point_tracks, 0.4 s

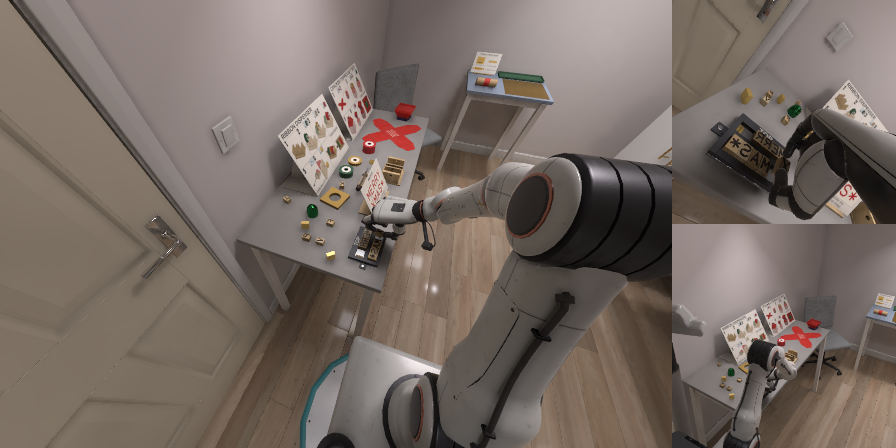R 159 32 847, -8 46 89, -91 -40 13, 11, tips 25 43 155, 25 88 157, 9 64 89, -14 61 80, -31 60 72. Base. Camera 721, 0 -64 -77
0: (387.1, 216.0, 0.740)
1: (381.9, 233.4, 0.845)
2: (374.0, 230.0, 0.849)
3: (0.025, 0.043, 0.155)
4: (0.025, 0.088, 0.157)
5: (0.009, 0.064, 0.089)
6: (-0.014, 0.061, 0.080)
7: (-0.031, 0.060, 0.072)
base: (0.000, 0.000, 0.000)

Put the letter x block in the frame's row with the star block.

0: (387.0, 216.8, 0.742)
1: (380.5, 233.4, 0.848)
2: (375.5, 231.2, 0.850)
3: (0.025, 0.047, 0.153)
4: (0.026, 0.084, 0.155)
5: (0.009, 0.063, 0.092)
6: (-0.014, 0.060, 0.081)
7: (-0.030, 0.059, 0.074)
